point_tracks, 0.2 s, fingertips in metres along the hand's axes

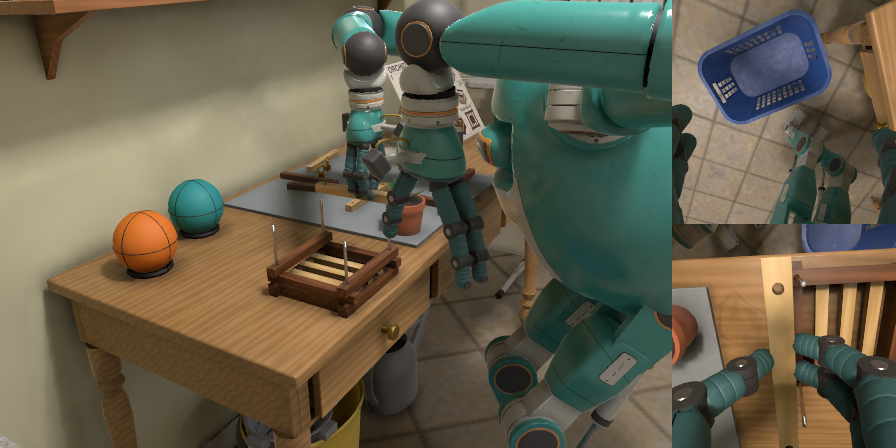R 58 -64 1067, 5 92 39, -55 35 -76, 12, tips 0 -15 145, 12 13 147, -12 14 147. L 106 27 684, 5 92 39, -50 -32 81, 126, tips 0 75 145, 12 -74 147, -12 -74 147. Base. Camera 514, -5 -92 -39
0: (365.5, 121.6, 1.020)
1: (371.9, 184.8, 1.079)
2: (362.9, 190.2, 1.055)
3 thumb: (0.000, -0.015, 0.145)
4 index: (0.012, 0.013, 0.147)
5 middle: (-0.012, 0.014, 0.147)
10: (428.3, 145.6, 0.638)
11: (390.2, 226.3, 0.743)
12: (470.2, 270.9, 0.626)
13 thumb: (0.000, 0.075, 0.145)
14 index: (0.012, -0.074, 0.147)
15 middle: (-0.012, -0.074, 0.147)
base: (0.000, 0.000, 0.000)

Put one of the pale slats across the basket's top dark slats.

0: (364.6, 122.3, 1.018)
1: (369.2, 186.8, 1.072)
2: (363.5, 190.2, 1.057)
3 thumb: (0.000, 0.006, 0.134)
4 index: (0.012, -0.005, 0.139)
5 middle: (-0.012, -0.004, 0.139)
10: (428.3, 145.7, 0.638)
11: (390.2, 226.4, 0.743)
12: (470.2, 271.0, 0.626)
